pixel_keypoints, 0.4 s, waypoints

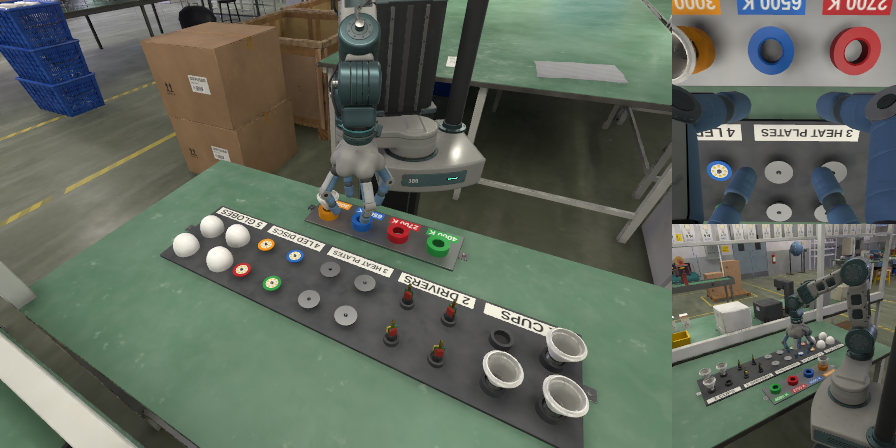R 47 -46 737, 3 75 66, 29 63 -72, 78, tips 0 -49 157, 48 0 157, 0 48 157, -48 0 157. Base. Camera 575, -3 -75 -66

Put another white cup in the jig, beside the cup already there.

R569447335551498364574551341t500499500i500500500m500501500r500500500 B500500500
